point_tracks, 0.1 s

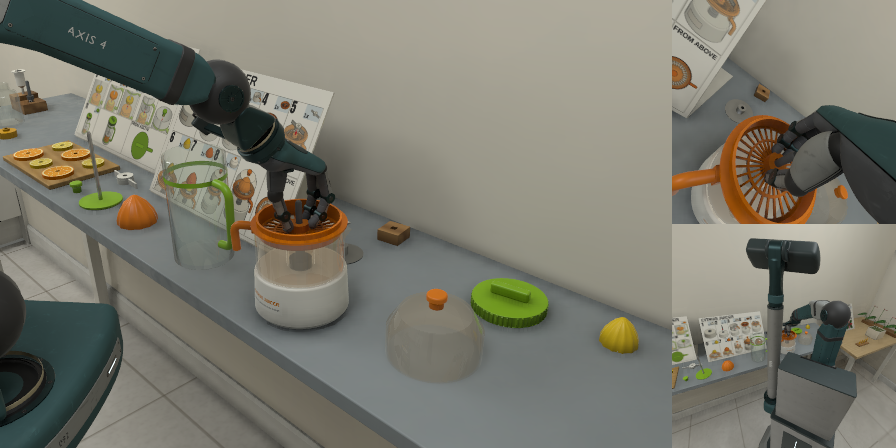R -53 -6 930, 1 90 44, 83 -25 50, 20, tips 15 29 124, 24 63 125, 7 64 125. Base. Camera 1398, -1 -90 -44
0: (295.4, 139.7, 0.877)
1: (286.3, 222.6, 0.920)
2: (309.9, 215.8, 0.939)
3: (0.015, 0.029, 0.124)
4: (0.024, 0.063, 0.125)
5: (0.007, 0.064, 0.125)
base: (0.000, 0.000, 0.000)

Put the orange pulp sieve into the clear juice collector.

0: (295.3, 138.8, 0.876)
1: (285.2, 222.1, 0.918)
2: (310.9, 214.8, 0.939)
3: (0.015, 0.026, 0.124)
4: (0.024, 0.066, 0.125)
5: (0.006, 0.067, 0.125)
